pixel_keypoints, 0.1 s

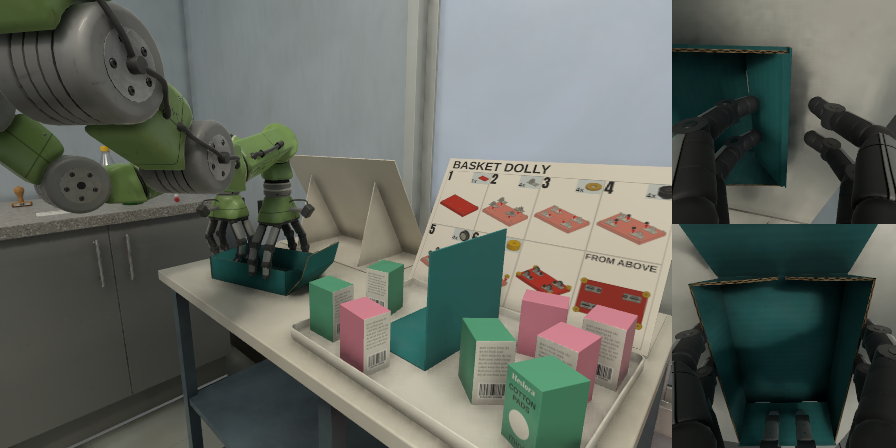R -124 83 856, 1 97 23, -49 21 -84, 126, tips 18 -73 146, 18 72 147, -18 72 147, -18 -72 147. L -252 75 928, 1 97 23, -87 -11 48, 44, tips 19 29 147, 18 -30 147, -18 -30 147, -18 29 147. Base. Camera 320, -1 -97 -23

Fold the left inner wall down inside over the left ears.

R442477501461545495425570507t500508503i500484505m500483505r500515505 L392472500387542498405547502t500498500i500501500m500500499r500498500 B500500500
